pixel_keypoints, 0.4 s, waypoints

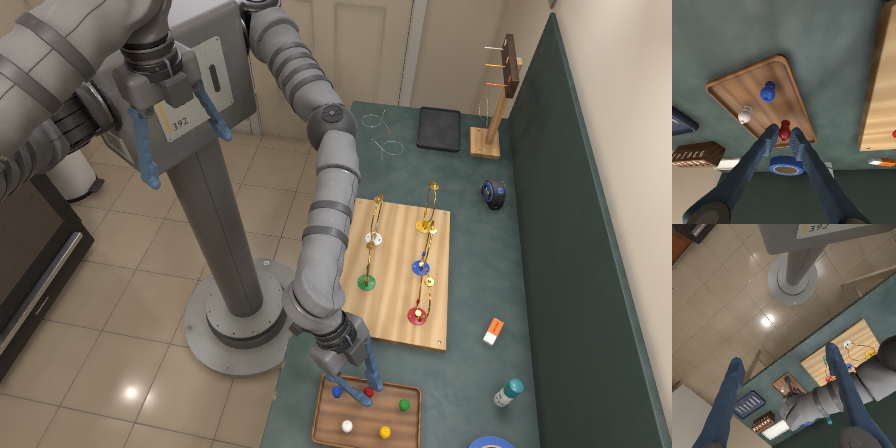R -230 -109 655, 0 61 79, 65 -60 47, 124. L 61 310 780, 39 78 49, 63 -61 48, 18. Camera 863, 0 -61 -79

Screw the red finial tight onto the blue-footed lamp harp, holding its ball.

L527573430557625447555641455
